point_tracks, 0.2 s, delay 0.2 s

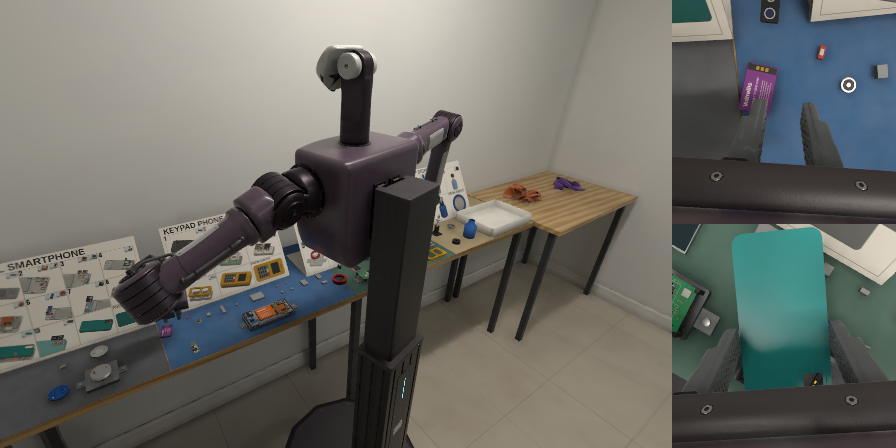R 240 112 1566, -41 73 55, 37 -42 83, 71. L -515 291 1151, -19 63 75, 92 -16 36, 27. Base. Camera 1667, 2 -89 -45
0: (405.8, 229.0, 1.500)
1: (388.6, 254.5, 1.528)
2: (393.9, 244.3, 1.604)
10: (164.8, 297.6, 1.061)
11: (179.1, 313.9, 1.160)
12: (162.8, 317.8, 1.143)
base: (0.000, 0.000, 0.000)

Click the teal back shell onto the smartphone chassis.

0: (383.4, 235.4, 1.447)
1: (368.2, 263.4, 1.463)
2: (369.4, 252.3, 1.540)
10: (164.9, 297.6, 1.061)
11: (179.1, 314.0, 1.160)
12: (162.9, 317.8, 1.142)
